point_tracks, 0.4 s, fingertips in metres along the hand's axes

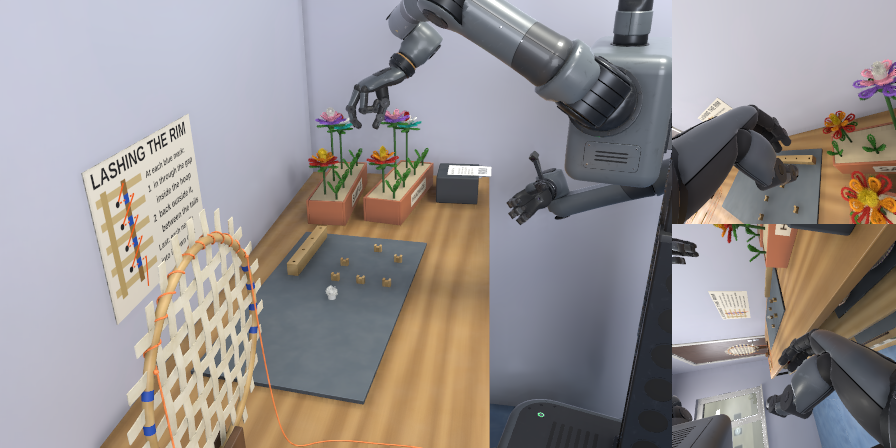R 466 -66 1434, -11 -3 -99, -80 59 7, 50, tips 17 13 124, 27 79 125, 6 80 125, -16 80 121. L 72 -239 1411, -12 94 31, 95 1 31, 30, tips 17 -24 124, 26 -70 125, 6 -70 125, -13 -40 66. Base. Camera 1491, -5 -91 -41
0: (520.5, 198.7, 1.553)
1: (542.5, 186.5, 1.432)
2: (518.3, 204.0, 1.437)
3 thumb: (0.017, 0.013, 0.124)
4 index: (0.027, 0.079, 0.125)
5 middle: (0.006, 0.080, 0.125)
6 ring: (-0.016, 0.080, 0.121)
10: (372.7, 68.7, 1.374)
11: (375.7, 121.7, 1.419)
12: (355.7, 120.3, 1.403)
13 thumb: (0.017, -0.024, 0.124)
14 index: (0.026, -0.070, 0.125)
15 middle: (0.006, -0.070, 0.125)
16 ring: (-0.013, -0.040, 0.066)
base: (0.000, 0.000, 0.000)

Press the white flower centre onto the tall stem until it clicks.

0: (520.6, 198.7, 1.553)
1: (542.6, 186.4, 1.432)
2: (518.3, 204.0, 1.437)
5 middle: (0.006, 0.081, 0.125)
10: (360.1, 94.5, 1.296)
11: (363.1, 149.4, 1.344)
12: (343.7, 149.3, 1.320)
13 thumb: (0.017, -0.023, 0.124)
14 index: (0.025, -0.070, 0.125)
